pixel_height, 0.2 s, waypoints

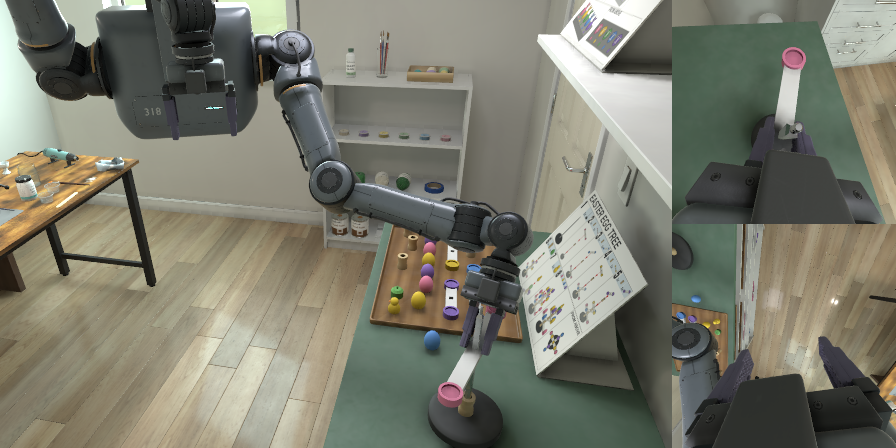R -248 294 907, 0 100 0, -99 0 -17, 94. L 239 620 683, -34 76 -55, -85 0 53, 28. Base. Camera 816, -1 48 88, 100 1 0

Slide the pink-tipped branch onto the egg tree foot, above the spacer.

R204129522 L472365144500500499486 B500500500
